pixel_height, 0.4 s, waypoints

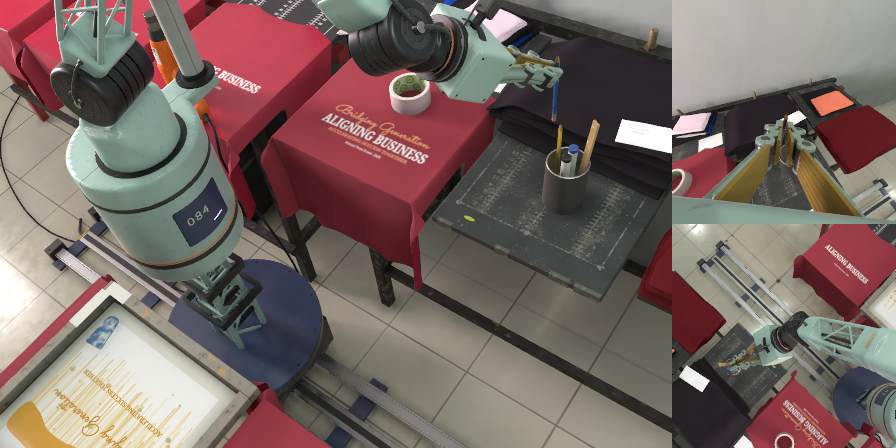R 207 778 860, 68 62 38, 41 10 -90, 6. Base. Camera 1127, -13 79 60, 99 17 0

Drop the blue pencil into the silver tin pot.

R543125223480476499494 B500500500
